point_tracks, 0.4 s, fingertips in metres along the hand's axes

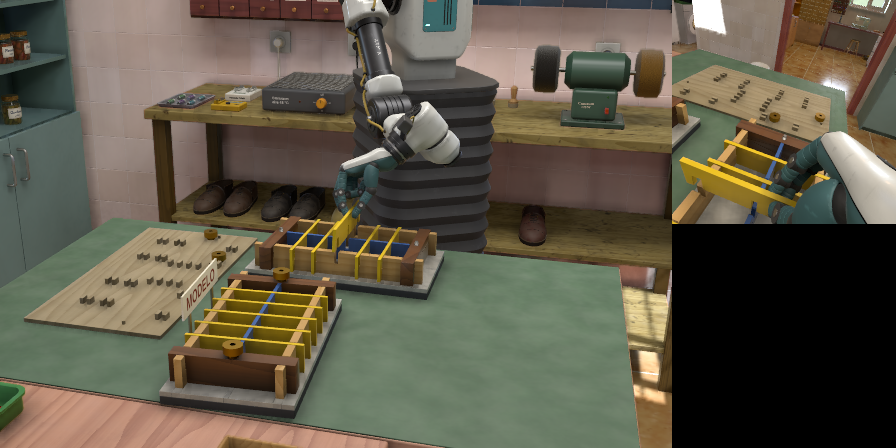R 29 -25 1637, -20 98 -7, -96 -18 23, 0, tips 15 38 123, 23 54 125, 8 53 125, -9 38 58, -21 40 53. Base. Camera 640, 0 -94 -34
0: (362.0, 150.7, 1.646)
1: (354.8, 211.3, 1.634)
2: (344.8, 209.4, 1.639)
3 thumb: (0.015, 0.038, 0.123)
4 index: (0.023, 0.054, 0.125)
5 middle: (0.008, 0.053, 0.125)
6 ring: (-0.009, 0.038, 0.058)
7 little: (-0.021, 0.040, 0.053)
base: (0.000, 0.000, 0.000)

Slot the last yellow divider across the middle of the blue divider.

0: (362.4, 156.2, 1.650)
1: (354.8, 216.5, 1.638)
2: (345.0, 214.7, 1.643)
3 thumb: (0.018, 0.061, 0.114)
4 index: (0.021, 0.043, 0.121)
5 middle: (0.005, 0.043, 0.119)
6 ring: (-0.010, 0.038, 0.058)
